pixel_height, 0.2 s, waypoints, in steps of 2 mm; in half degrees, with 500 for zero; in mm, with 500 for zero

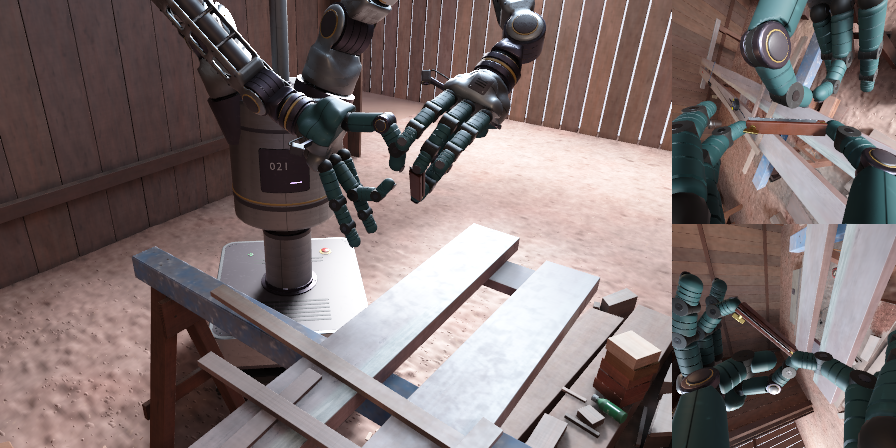R 121 416 1015, 79 36 -49, -30 93 20, 22, tips 0 -27 208, 37 164 207, 0 24 211, -37 164 207. L 163 393 968, -59 64 -49, 12 67 73, 133, tips 0 86 232, 37 -124 232, 0 -75 234, -37 -125 232. Camera 1393, 0 45 89, 100 0 0

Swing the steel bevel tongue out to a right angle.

R405181486500500500501t500500500i500500499m500500500r500500499 L422174501500500500485t500469499m500547494r500500500
